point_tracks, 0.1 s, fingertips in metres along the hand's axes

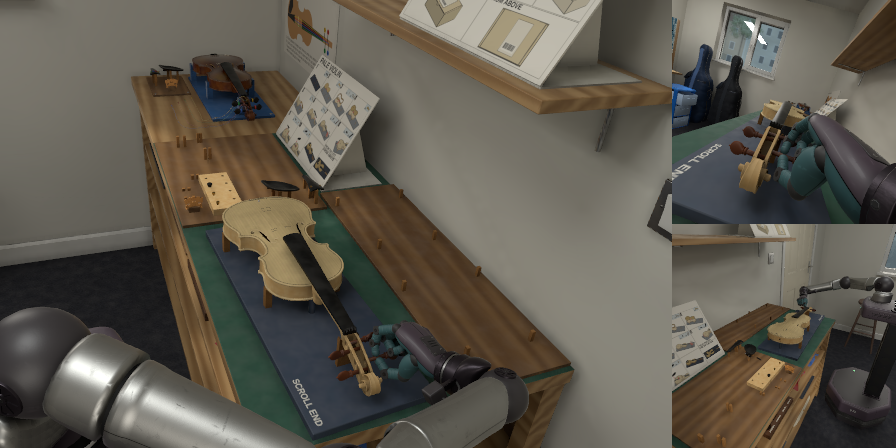R 66 230 1007, -65 41 64, -26 -91 31, 0, tips 18 36 106, 20 53 108, 7 45 64, -10 43 57, -22 41 52. Base. Camera 775, 8 -85 -52
0: (425.3, 336.6, 0.930)
1: (374.8, 361.8, 1.004)
2: (371.5, 350.4, 1.010)
3 thumb: (0.018, 0.036, 0.106)
4 index: (0.020, 0.053, 0.108)
5 middle: (0.007, 0.045, 0.064)
6 ring: (-0.010, 0.043, 0.057)
7 little: (-0.022, 0.041, 0.052)
base: (0.000, 0.000, 0.000)

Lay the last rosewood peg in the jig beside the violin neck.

0: (426.6, 343.0, 0.929)
1: (373.6, 361.3, 1.006)
2: (370.7, 349.7, 1.010)
3 thumb: (0.019, 0.042, 0.103)
4 index: (0.020, 0.047, 0.104)
